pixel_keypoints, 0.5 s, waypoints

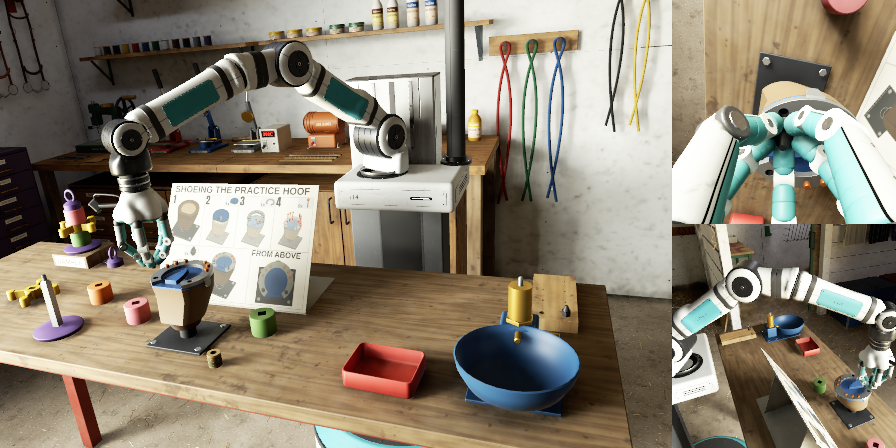R -385 71 1118, 9 94 33, 89 -22 39, 13, tips 0 -15 147, 13 -4 147, 8 12 146, -9 12 146, -14 -4 147. Base. Camera 596, -9 -94 -33

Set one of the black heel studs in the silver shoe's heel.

R307484507314566509323563505t500507496i490502495m496493496r504494496l509502495 B500500500
